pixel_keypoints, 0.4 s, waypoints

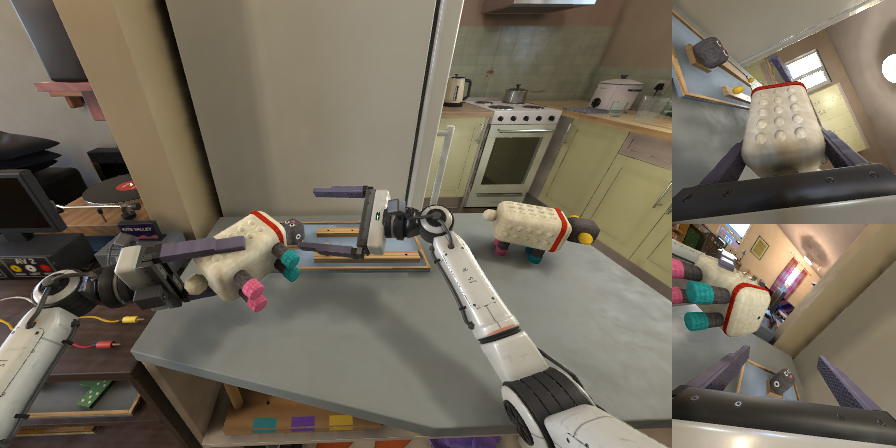R -53 -13 583, -94 -5 34, 20 -89 41, 124. L -164 71 464, 96 -15 24, 7 -68 -73, 102. Base. Camera 453, 0 -84 -54

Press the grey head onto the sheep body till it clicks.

R512489529455524548480457575 L333577500404562476411553520 B500500500
